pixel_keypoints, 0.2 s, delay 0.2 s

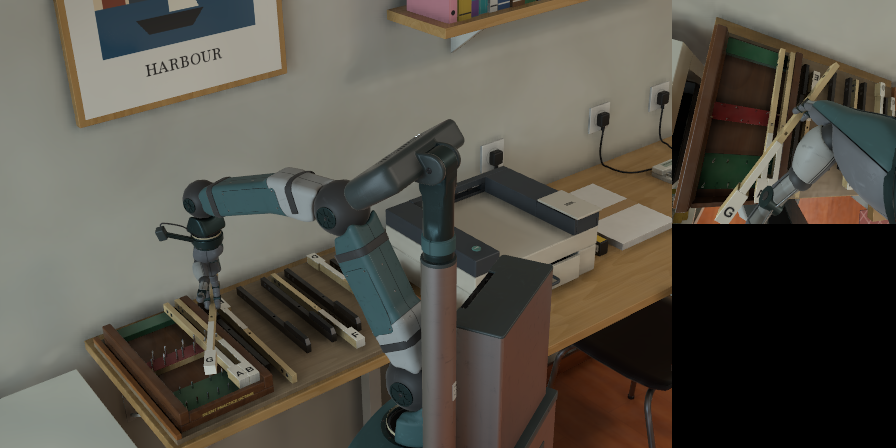R -265 173 2010, 6 98 -16, 1 16 99, 96, tips 16 -36 106, 23 130 107, 2 130 108. Base. Camera 1233, -5 -88 -47

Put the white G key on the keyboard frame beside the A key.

R342553492365630497354641494t500500500i482498499m518497500 B500500500
